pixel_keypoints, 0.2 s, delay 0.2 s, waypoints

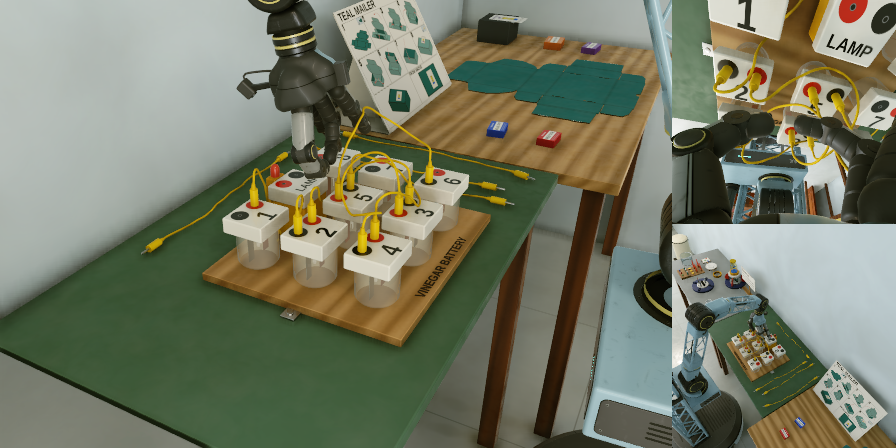R -14 -87 1008, 23 88 43, 28 -48 83, 20, tips 0 -22 158, 30 124 157, 0 21 160, -30 125 157. Base. Camera 598, 0 -87 -50

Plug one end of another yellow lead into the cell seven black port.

R469299495486420497493406493t500500500i500500500m500500500r500500500 B500500500
